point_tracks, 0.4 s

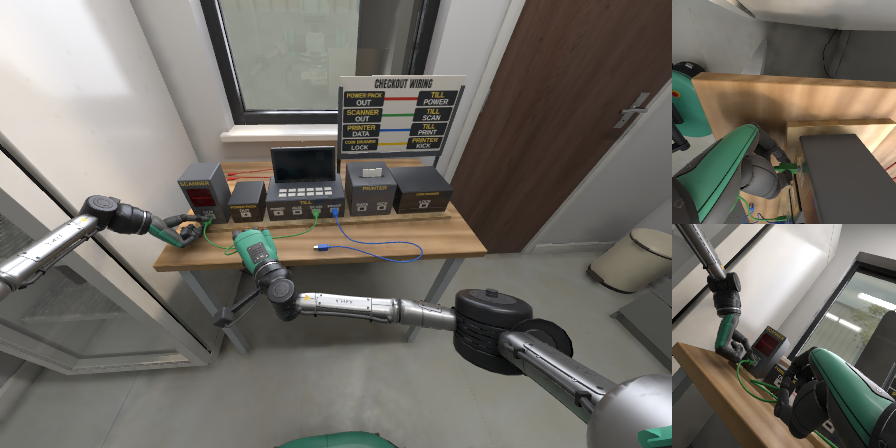R -229 56 558, -45 5 89, -36 -92 -13, 0, tips 18 39 107, 20 51 108, 7 45 63, -10 43 56, -22 42 51. L -384 -6 659, 71 -35 61, 1 -86 -51, 0, tips 11 -38 123, 16 -57 126, 7 -45 62, -10 -43 56, -22 -42 51. Base. Head -6 34. Camera 1292, 1 -74 -67
0: (248.0, 248.2, 0.451)
1: (244.9, 249.2, 0.560)
2: (241.6, 241.9, 0.557)
3: (0.018, 0.039, 0.107)
4: (0.020, 0.051, 0.108)
5: (0.007, 0.045, 0.063)
6: (-0.010, 0.043, 0.056)
7: (-0.022, 0.042, 0.051)
10: (155.7, 236.9, 0.585)
11: (203.5, 217.9, 0.654)
12: (205.4, 223.8, 0.664)
13: (0.011, -0.038, 0.123)
14: (0.016, -0.057, 0.126)
15: (0.007, -0.045, 0.062)
16: (-0.010, -0.043, 0.056)
17: (-0.022, -0.042, 0.051)
base: (0.000, 0.000, 0.000)
head: (-0.100, 0.601)

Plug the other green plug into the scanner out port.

0: (248.2, 248.0, 0.452)
1: (245.1, 249.1, 0.561)
2: (241.8, 241.8, 0.558)
3: (0.018, 0.049, 0.101)
4: (0.021, 0.041, 0.101)
7: (-0.021, 0.041, 0.051)
10: (156.4, 234.1, 0.588)
11: (204.4, 216.3, 0.658)
12: (206.2, 222.3, 0.667)
13: (0.020, -0.060, 0.114)
14: (0.021, -0.032, 0.114)
16: (-0.011, -0.042, 0.056)
17: (-0.021, -0.041, 0.051)
